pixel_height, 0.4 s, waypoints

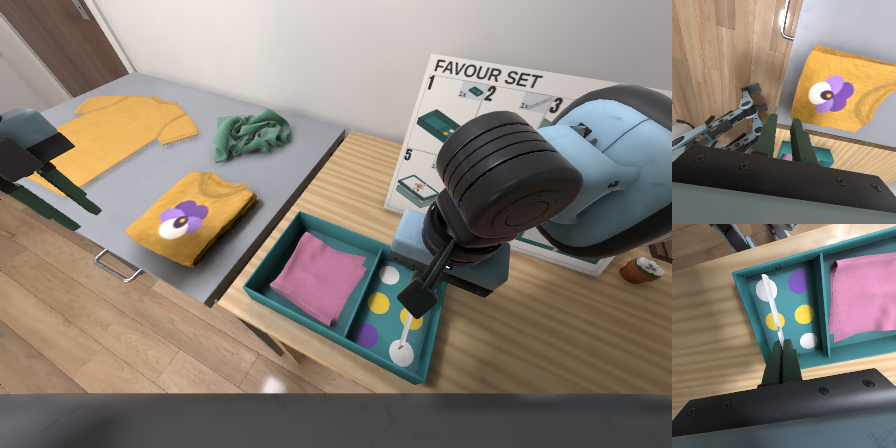R 121 333 139, 0 100 1, -90 0 44, 2. L -356 262 213, 15 99 -7, 43 0 90, 20. Base. Head 0 53. Camera 432, 0 80 60, 100 0 0

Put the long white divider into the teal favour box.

R404291088500500501498 L077213171 B500500500
